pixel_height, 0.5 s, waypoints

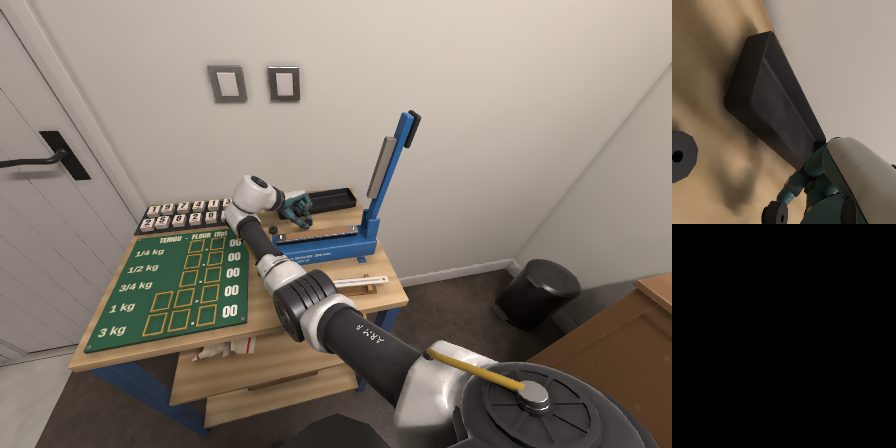R -62 516 583, 62 78 -7, 10 1 99, 12, tips 15 28 124, 15 66 125, 7 45 63, -10 43 56, -22 41 51. Base. Head -35 37. Camera 555, 4 67 74, 100 -6 0

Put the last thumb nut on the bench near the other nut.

R306226016501503500488t501510498i501491497m500500500r500500500l500500500 B500500500
